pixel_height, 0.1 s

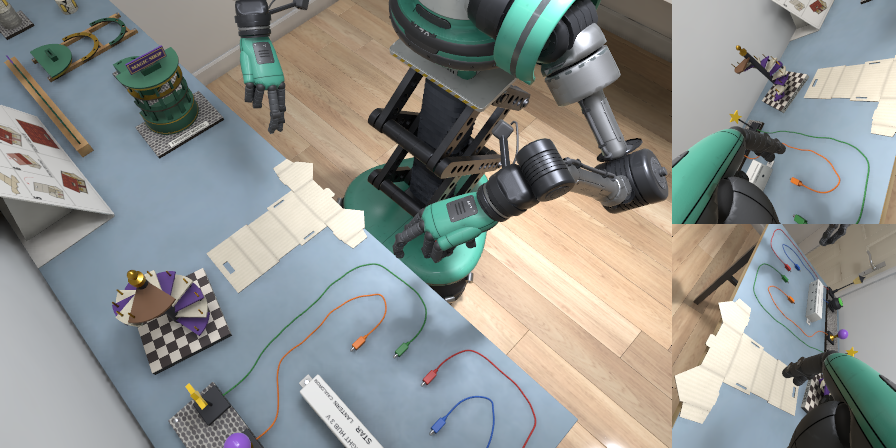R -183 707 678, -30 95 -8, 43 6 -90, 96, tips 15 -12 123, 24 105 124, 6 106 125, -10 40 66, -22 39 60. L 125 698 349, -6 100 -8, 99 6 8, 96, tips 15 12 123, 24 -105 124, 6 -106 125, -10 -40 66, -21 -39 60. Base. Camera 910, -5 87 49, 100 5 0

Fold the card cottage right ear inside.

R264105203500500500500t500500500i499500500r500500500l500500500 L405229210493523501500t500500500i499500500m500500500r500500500l500500500 B500500500
